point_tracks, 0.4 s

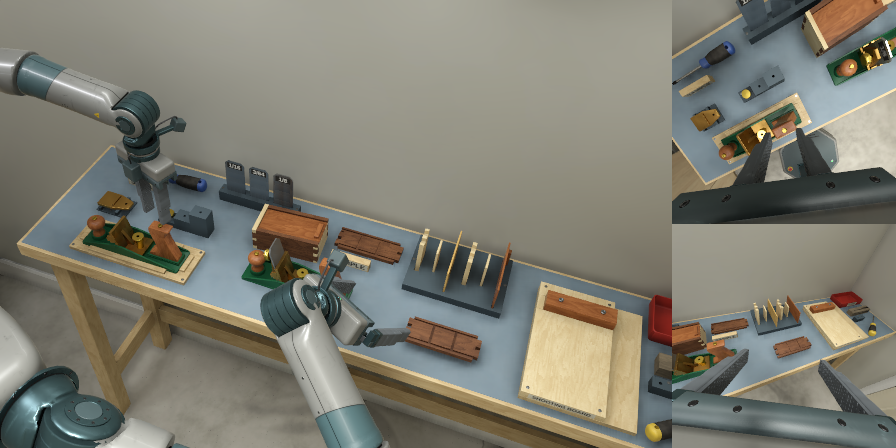R 69 154 1194, 52 12 84, 67 55 -49, 128. L -387 -27 1444, -4 69 72, 77 48 -42, 44. Base. Camera 1200, 4 -69 -72
0: (338.7, 308.3, 1.093)
1: (345.4, 284.4, 1.231)
2: (403.3, 335.7, 1.157)
10: (146.7, 168.7, 1.358)
11: (165.6, 217.6, 1.430)
12: (146.0, 203.6, 1.457)
base: (0.000, 0.000, 0.000)

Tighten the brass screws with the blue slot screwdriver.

0: (338.9, 308.4, 1.093)
1: (345.5, 284.6, 1.231)
2: (403.4, 335.9, 1.158)
10: (152.0, 166.0, 1.375)
11: (174.0, 205.8, 1.467)
12: (143.9, 207.3, 1.458)
